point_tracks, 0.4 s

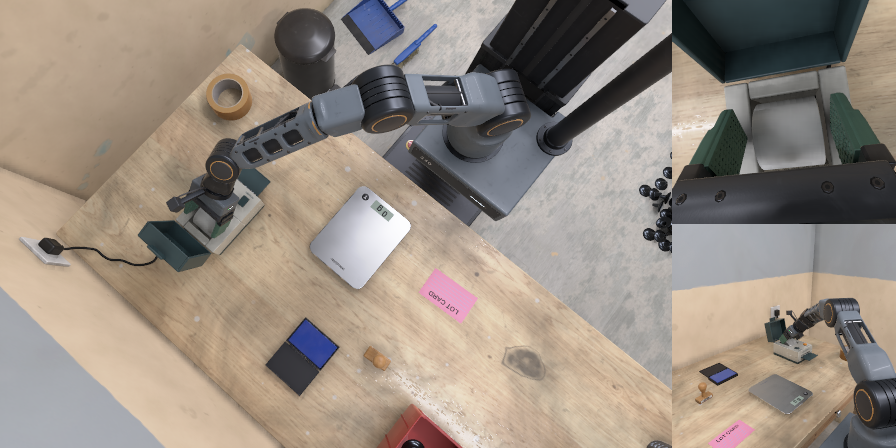R -305 -12 1006, -43 62 65, -76 -64 11, 77. Camera 1967, 0 -17 -99
0: (217.5, 182.5, 0.928)
1: (219.4, 231.1, 1.000)
2: (189.4, 204.5, 1.011)

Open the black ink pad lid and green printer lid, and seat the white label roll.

0: (221.8, 167.8, 0.883)
1: (225.2, 221.1, 0.955)
2: (190.9, 190.9, 0.968)
